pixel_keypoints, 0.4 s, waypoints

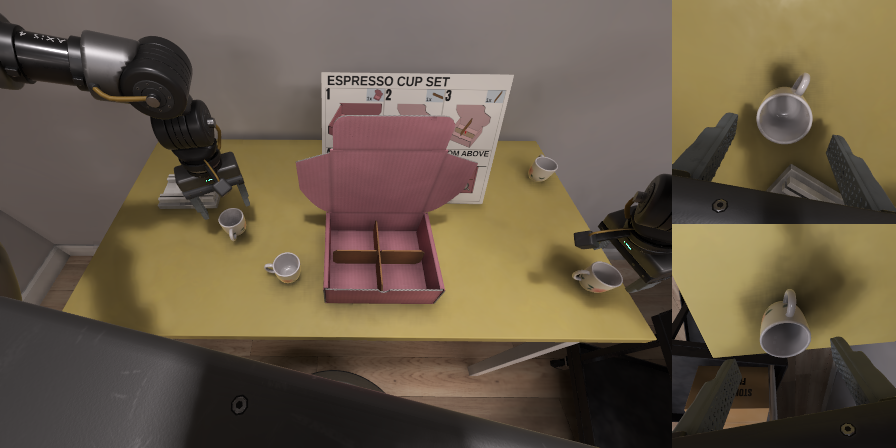R 527 76 530, 37 48 80, -17 -81 56, 80. L -244 -39 624, 0 57 82, -91 34 -24, 79. Base. Camera 583, 0 -57 -82

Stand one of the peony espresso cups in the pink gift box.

R810517501 L378439575375502565416482563 B500500500
